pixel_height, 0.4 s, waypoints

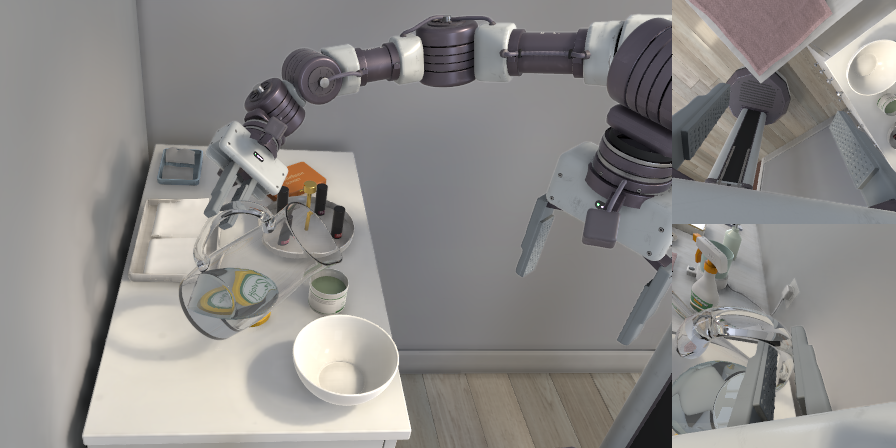R -104 533 687, -26 29 -92, -72 -69 -1, 16. L 277 409 460, 0 100 0, -67 0 74, 104. Camera 771, 6 60 80, 99 -10 0

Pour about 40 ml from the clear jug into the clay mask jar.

R227208236497481526484 L577292363500500500500
